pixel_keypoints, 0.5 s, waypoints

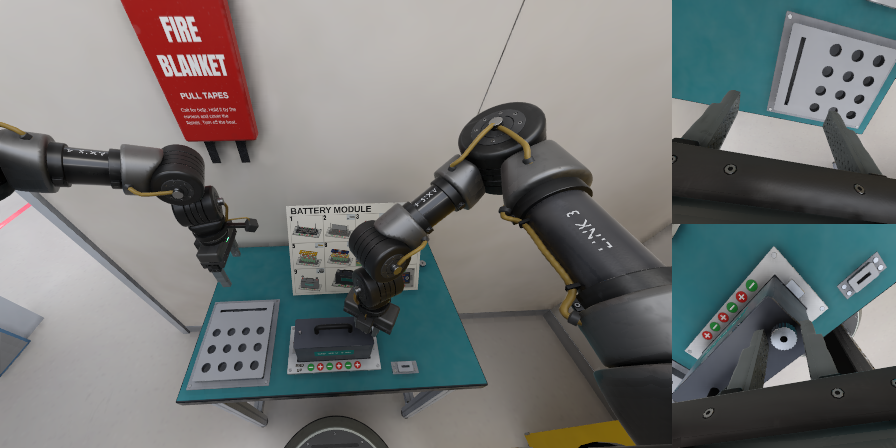R 76 254 586, 0 71 71, 88 34 -34, 33. L -273 112 618, 0 71 70, 4 70 -71, 84. Base. Head -2 45. Camera 710, 0 -71 -70

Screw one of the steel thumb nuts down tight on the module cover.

R535618500523654481537650519 L379516500 B500500500
